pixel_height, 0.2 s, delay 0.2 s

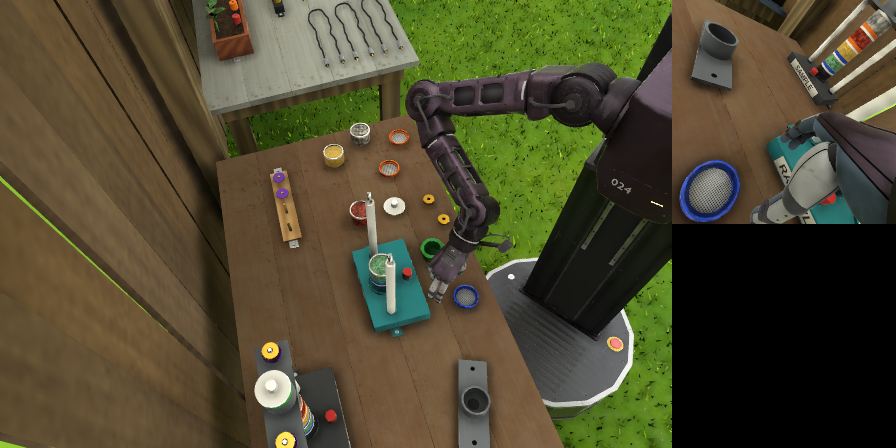R 149 1026 490, 0 100 0, -71 0 -70, 72, tips 12 -3 104, 20 82 106, 5 82 105, -8 34 56, -18 33 50. Base. Camera 1099, -9 83 55, 99 10 0

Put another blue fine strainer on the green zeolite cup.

R466290041500495500500t500499500i500500500m500500500r500500500l500500500
